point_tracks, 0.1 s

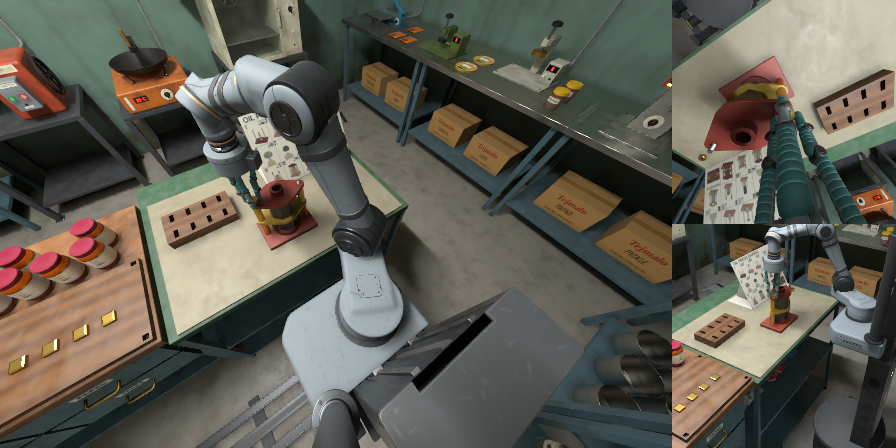R -255 -74 681, 0 55 83, -67 62 -41, 29. Base. Camera 747, 0 -55 -83
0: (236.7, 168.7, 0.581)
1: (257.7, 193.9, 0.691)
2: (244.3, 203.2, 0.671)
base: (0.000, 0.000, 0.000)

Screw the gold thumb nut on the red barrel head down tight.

0: (236.9, 169.0, 0.580)
1: (259.8, 192.9, 0.693)
2: (242.6, 204.9, 0.667)
